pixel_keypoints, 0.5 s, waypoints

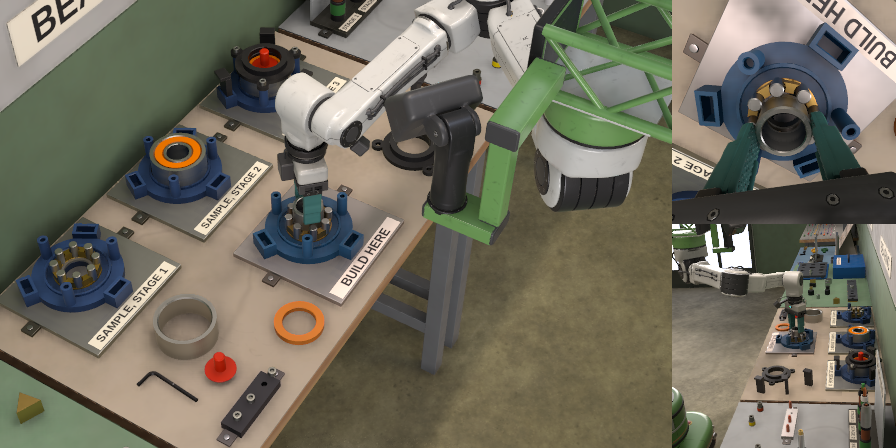R -48 -34 1797, -1 68 74, 25 71 -66, 52. Base. Camera 1364, 0 -68 -73

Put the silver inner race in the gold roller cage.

R470397504467454503476495505 B500500500
